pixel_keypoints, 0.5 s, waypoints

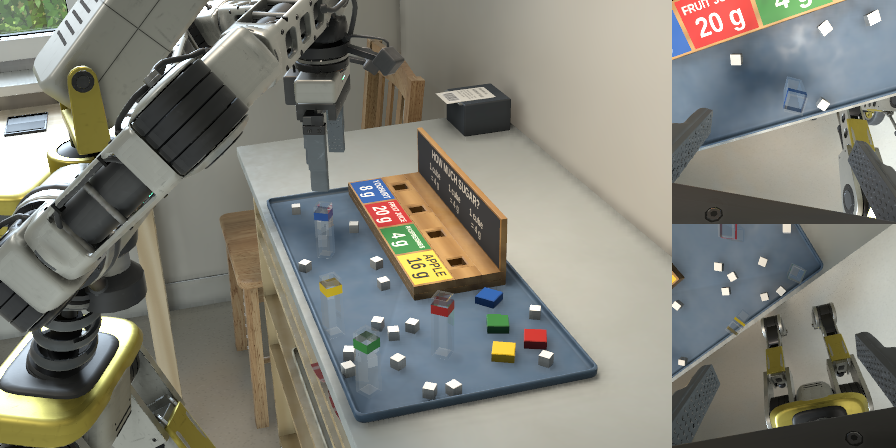R -9 -78 1158, 6 89 45, -16 45 -88, 110. L -19 -132 1541, 5 89 44, -29 44 -85, 110. Base. Camera 1624, -6 -89 -45

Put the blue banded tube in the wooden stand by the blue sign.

R485264500 L478285494469413494495369494 B500500500
